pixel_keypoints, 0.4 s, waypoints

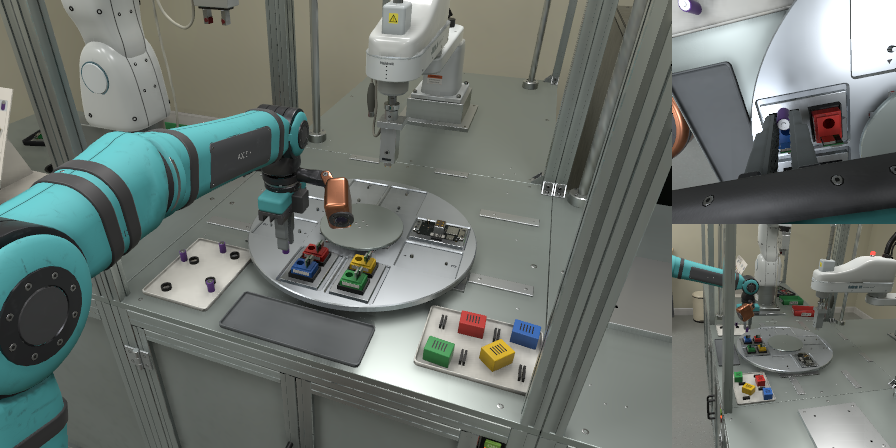R -97 32 959, -1 84 54, 34 -51 79, 12. Base. Camera 647, 0 -84 -54

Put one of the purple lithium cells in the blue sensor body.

R460443485460531491464522480 B500500500
